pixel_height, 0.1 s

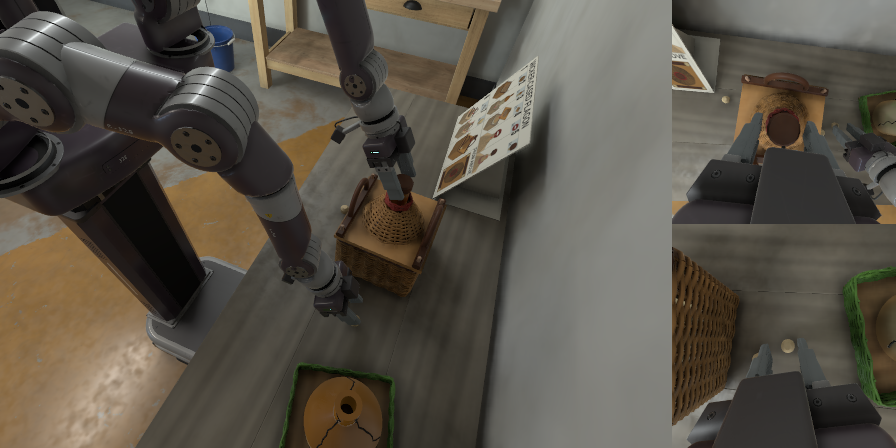R 67 703 297, 47 88 -6, -14 1 -99, 38. L 153 508 484, 43 88 -21, -46 0 -89, 59. Base. Camera 766, 3 80 60, 100 -4 0

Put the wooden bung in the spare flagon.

R353308063 L401182258500500500506 B500500500
